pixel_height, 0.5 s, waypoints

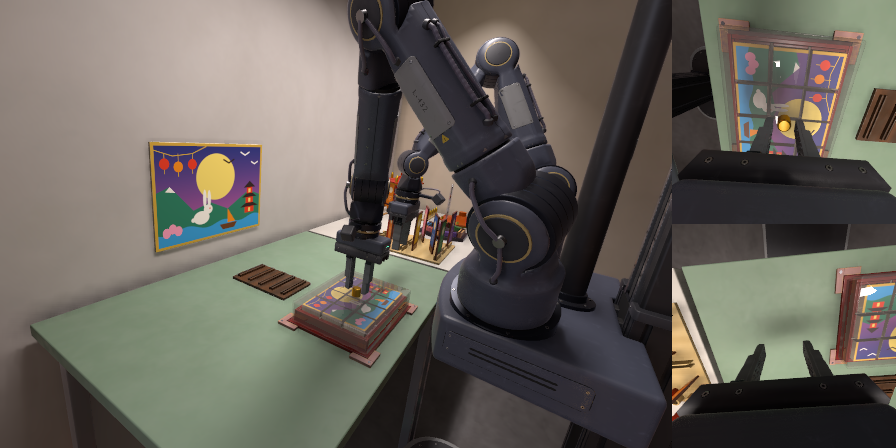R 210 286 874, 0 100 0, -52 0 -85, 53. L 79 326 664, 0 100 0, -85 0 53, 30. Base. Camera 404, 3 27 96, 100 -10 0

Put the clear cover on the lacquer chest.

R399242117500500500501 L347263147500500500500
